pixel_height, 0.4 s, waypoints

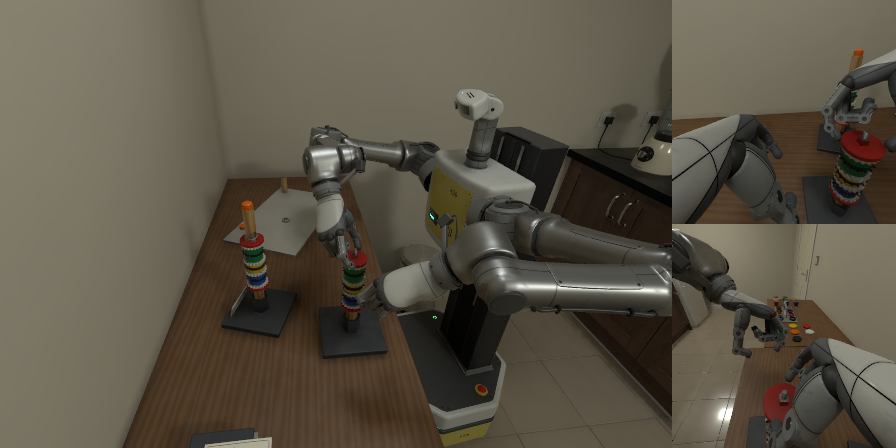R 53 458 612, 49 87 -11, -27 3 -96, 35, tips 13 15 127, 16 87 127, 7 46 77, -11 45 67. L 98 479 498, -19 87 46, 92 0 38, 32, tips 14 -17 123, 16 -84 124, 7 -47 80, -11 -43 71. Base. Camera 710, 1 52 85, 100 -2 0

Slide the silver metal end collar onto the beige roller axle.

R335240267499501500497t501503497i500496497m500500503r500498504 L380298230500500500499t500501500i500500499m500500500r500500500 B500500500
